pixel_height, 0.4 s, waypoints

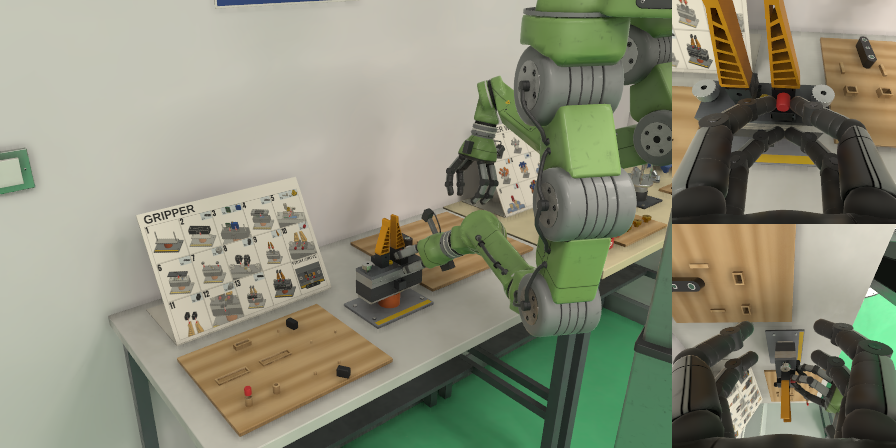R 324 533 1413, -21 97 -15, 59 0 -81, 60, tips 19 -38 146, 18 38 147, -18 38 146, -18 -38 146. L 159 631 1247, -51 56 66, 79 0 61, 12, tips 18 13 146, 18 -15 146, -18 -6 146, -18 9 146. Base. Camera 762, -1 40 92, 100 2 0

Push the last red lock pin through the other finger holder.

R466194229500500500501t500500500i500500500m500499500r500500500 L410258139500499499523t500512501i500489501m500483501r500515501 B500500500
